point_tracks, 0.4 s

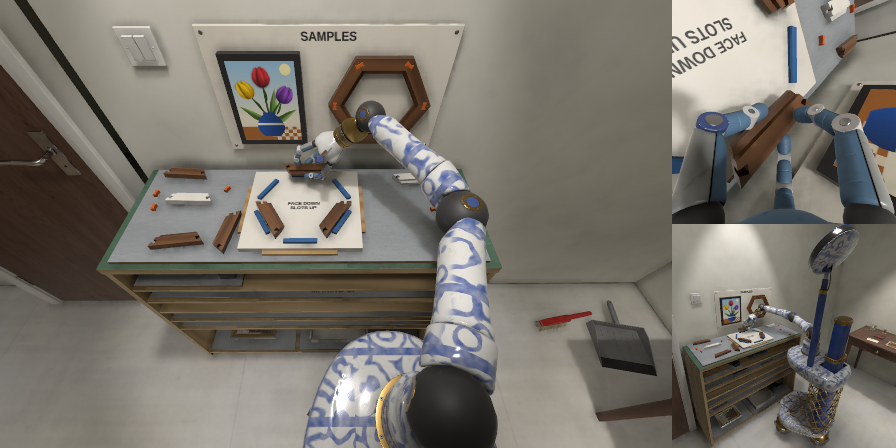R -93 -174 862, -71 35 61, -36 -92 12, 37, tips 0 -29 147, 18 11 144, -24 14 146. Base. Head 0 52. Camera 662, 0 -62 -78
0: (332.1, 143.8, 0.789)
1: (307.2, 173.4, 0.859)
2: (300.6, 156.3, 0.865)
3: (0.000, -0.029, 0.147)
4: (0.018, 0.011, 0.144)
5: (-0.024, 0.014, 0.146)
base: (0.000, 0.000, 0.000)
head: (-0.001, 0.900)

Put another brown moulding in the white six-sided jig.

0: (328.9, 145.7, 0.796)
1: (303.6, 172.2, 0.868)
2: (298.9, 159.7, 0.873)
3: (0.000, -0.024, 0.145)
4: (0.018, 0.010, 0.144)
5: (-0.020, 0.008, 0.144)
head: (-0.003, 0.900)
